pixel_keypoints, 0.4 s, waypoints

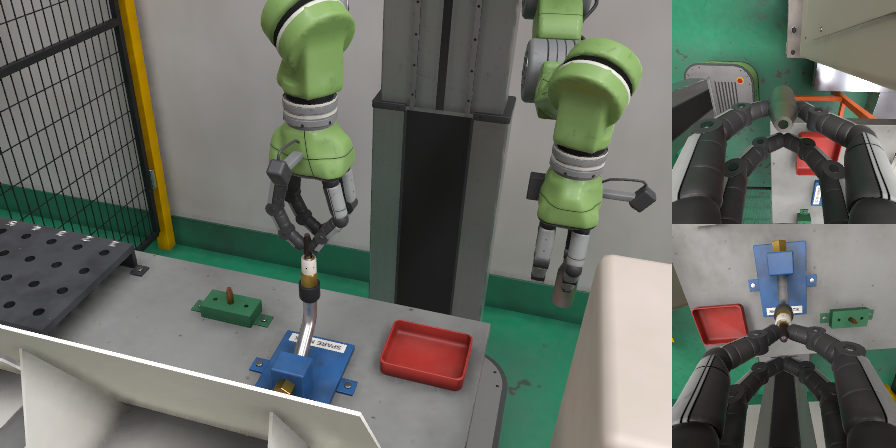R -27 12 789, 1 84 54, -93 -19 31, 3, tips 19 -9 146, 18 10 146, -18 4 146, -18 -6 145. L 278 62 828, 1 84 54, -32 51 -80, 19, tips 18 16 145, 18 -19 145, -18 -4 145, -18 5 145. Base. Camera 627, -1 -84 -54

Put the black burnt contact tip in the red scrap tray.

R468378500479511506463511496t500520489i500471483m500471481r500528482 L731449500714579508715563493t500467480i499548464m500543461r500457462 B500499500
